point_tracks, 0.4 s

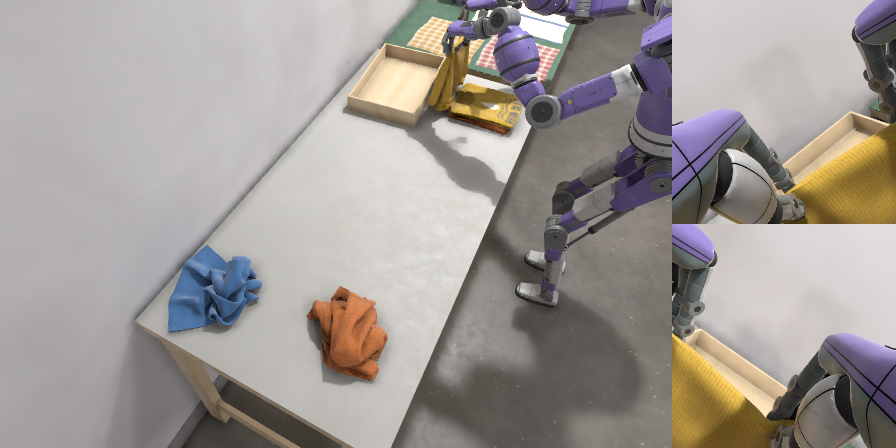R 444 -665 1617, -26 60 76, -92 -39 -1, 2, tips 10 35 124, 22 50 126, 6 53 127, -13 50 123. L 381 -571 1542, -15 44 89, 78 61 -17, 0, tips 20 -38 125, 21 -55 127, 2 -50 125, -13 -47 122. Base. Camera 1091, 0 -63 -78
0: (481.5, -4.4, 1.526)
1: (467.1, 30.6, 1.617)
2: (461.2, 28.1, 1.617)
3: (0.010, 0.035, 0.124)
4: (0.022, 0.050, 0.126)
5: (0.006, 0.053, 0.127)
6: (-0.013, 0.050, 0.123)
10: (465.7, 18.6, 1.436)
11: (453.8, 50.3, 1.540)
12: (448.8, 47.0, 1.544)
13: (0.020, -0.038, 0.125)
14: (0.021, -0.055, 0.127)
15: (0.002, -0.050, 0.125)
16: (-0.013, -0.047, 0.122)
base: (0.000, 0.000, 0.000)

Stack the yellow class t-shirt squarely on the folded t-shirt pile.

0: (491.2, -2.4, 1.518)
1: (475.6, 32.5, 1.609)
2: (470.2, 30.1, 1.608)
3: (0.022, 0.081, 0.097)
4: (0.018, 0.022, 0.110)
5: (0.005, 0.036, 0.117)
6: (-0.012, 0.048, 0.121)
10: (476.1, 21.0, 1.427)
11: (463.0, 52.8, 1.531)
12: (458.0, 49.4, 1.535)
13: (0.022, -0.083, 0.098)
14: (0.019, -0.025, 0.111)
15: (0.005, -0.037, 0.117)
16: (-0.013, -0.047, 0.121)
